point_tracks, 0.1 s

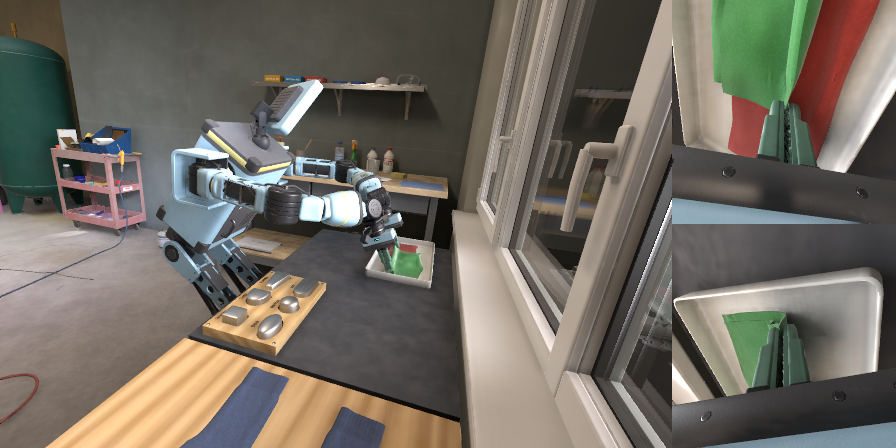R 182 145 1104, 35 92 15, -88 28 37, 2. L 245 84 1306, 37 92 15, -87 29 40, 3. Base. Camera 488, 7 -95 -30
0: (375.9, 232.9, 1.086)
1: (390.7, 264.1, 1.100)
2: (384.5, 265.6, 1.108)
10: (384.8, 216.6, 1.288)
11: (392.3, 244.3, 1.311)
12: (397.6, 242.9, 1.302)
base: (0.000, 0.000, 0.000)

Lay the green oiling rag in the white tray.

0: (376.1, 232.8, 1.086)
1: (390.4, 264.2, 1.100)
2: (384.9, 265.5, 1.108)
10: (384.8, 216.5, 1.288)
11: (392.0, 244.4, 1.311)
12: (397.9, 242.8, 1.301)
